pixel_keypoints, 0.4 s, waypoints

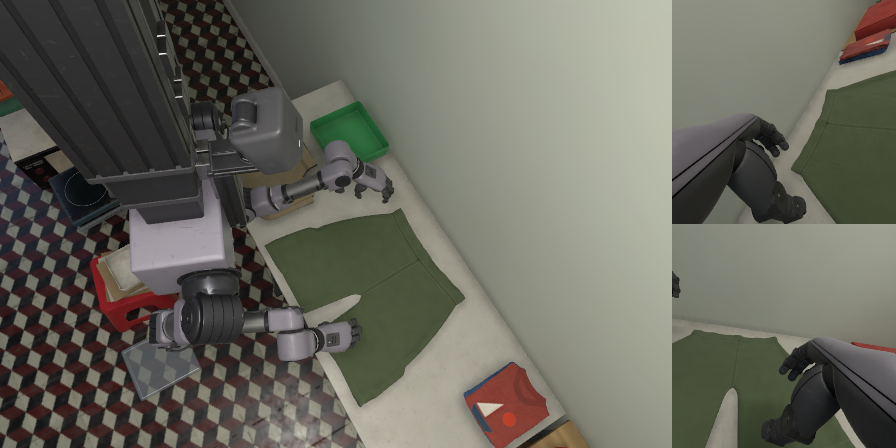R 9 286 1461, 6 3 100, 100 -6 -6, 64, tips 15 7 125, 24 86 126, 5 86 125, -14 86 122, -36 86 110. L 113 -85 1617, 2 43 90, -99 -9 7, 64, tips 15 -7 124, 24 -86 125, 5 -86 125, -14 -86 122, -36 -87 110. Base. Camera 1641, 6 -37 -93

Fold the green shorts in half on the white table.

R500660500489649500516648500t500500500i500500500m500501500r500500500l500500500 L537429500522457500548460500t500500500i500500500m500500500r500501500l500501500 B486622380
